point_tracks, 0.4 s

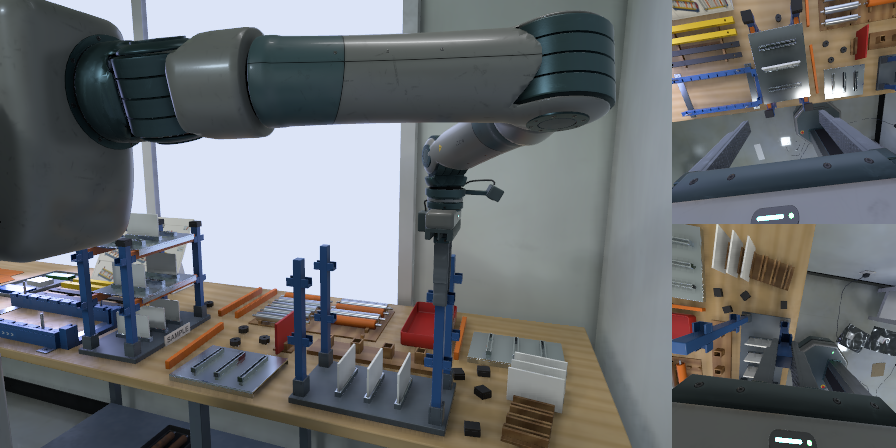R 195 135 841, 0 99 16, -36 15 -92, 22. L -593 -159 1150, 0 99 16, 94 5 -35, 128. Base. Camera 1342, 0 -99 -17
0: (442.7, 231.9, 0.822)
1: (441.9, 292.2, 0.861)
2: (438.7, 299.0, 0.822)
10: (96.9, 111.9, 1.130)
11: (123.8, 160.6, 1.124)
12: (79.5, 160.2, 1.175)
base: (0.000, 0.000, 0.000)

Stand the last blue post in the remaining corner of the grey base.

0: (442.6, 232.2, 0.821)
1: (442.2, 291.3, 0.867)
2: (437.9, 300.5, 0.815)
10: (96.9, 111.9, 1.130)
11: (123.8, 160.6, 1.124)
12: (79.5, 160.3, 1.176)
